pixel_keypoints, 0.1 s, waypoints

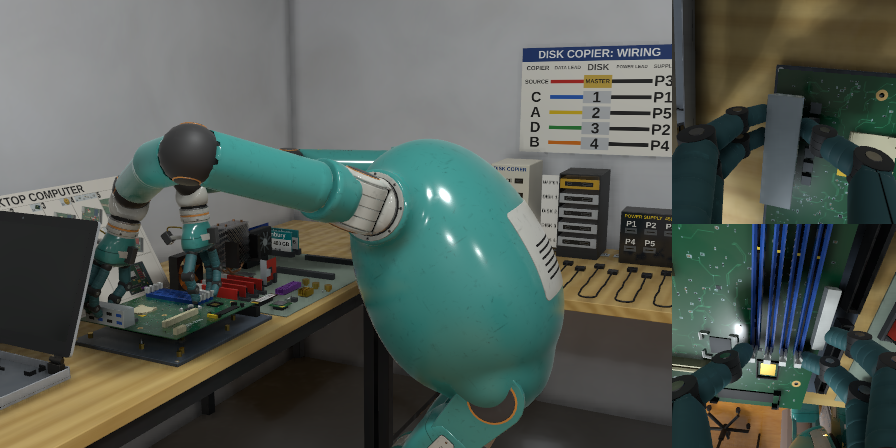R -272 140 1571, 10 99 13, 31 -15 94, 50, tips 0 -36 145, 12 42 146, -12 20 146. L -443 157 1444, -29 95 14, 43 -1 90, 22, tips 0 20 145, 12 -19 146, -12 -19 146. Base. Camera 500, -1 -98 -19

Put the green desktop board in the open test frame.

R362521502363612507375602498t500533489i500472495m500476490 L283541501272628497261631506t500471485i500524489m500524489
